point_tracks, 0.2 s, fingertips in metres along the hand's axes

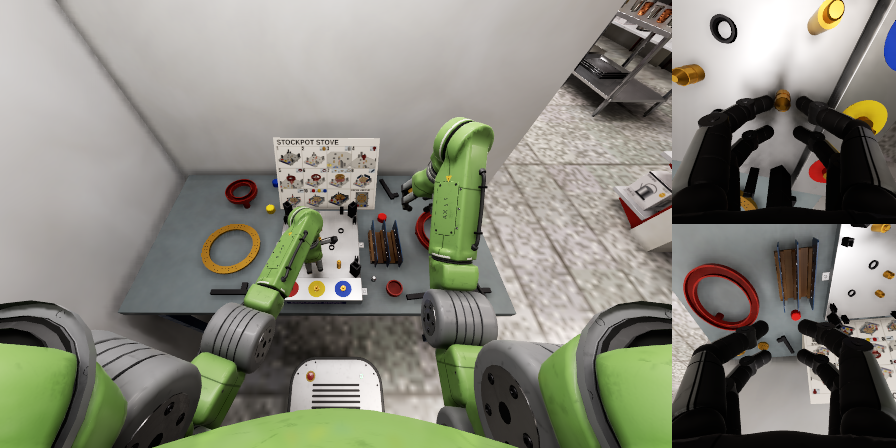R 230 -61 652, 2 32 95, -100 -6 4, 30, tips 18 -23 146, 18 23 147, -18 23 147, -18 -23 147. L -82 139 833, 0 57 82, 25 79 -55, 22, tips 19 19 146, 18 -19 146, -18 -19 146, -18 19 146. Base. Head 0 55. Camera 820, 0 -57 -82
0: (433.3, 180.0, 0.538)
1: (426.0, 201.8, 0.651)
2: (408.1, 200.8, 0.653)
3 thumb: (0.018, -0.023, 0.146)
4 index: (0.018, 0.023, 0.147)
5 middle: (-0.018, 0.023, 0.147)
6 ring: (-0.018, -0.023, 0.147)
10: (309.0, 245.4, 0.734)
11: (313.3, 267.1, 0.821)
12: (311.0, 256.6, 0.845)
13 thumb: (0.019, 0.019, 0.146)
14 index: (0.018, -0.019, 0.146)
15 middle: (-0.018, -0.019, 0.146)
16 ring: (-0.018, 0.019, 0.146)
base: (0.000, 0.000, 0.000)
head: (0.001, 0.961)

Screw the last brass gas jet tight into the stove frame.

0: (433.3, 180.0, 0.538)
1: (426.1, 201.8, 0.651)
2: (408.0, 200.8, 0.653)
3 thumb: (0.018, -0.023, 0.147)
10: (308.6, 245.0, 0.735)
11: (312.7, 265.8, 0.824)
12: (311.0, 257.3, 0.843)
13 thumb: (0.019, 0.015, 0.146)
14 index: (0.018, -0.015, 0.146)
15 middle: (-0.018, -0.016, 0.146)
16 ring: (-0.018, 0.015, 0.146)
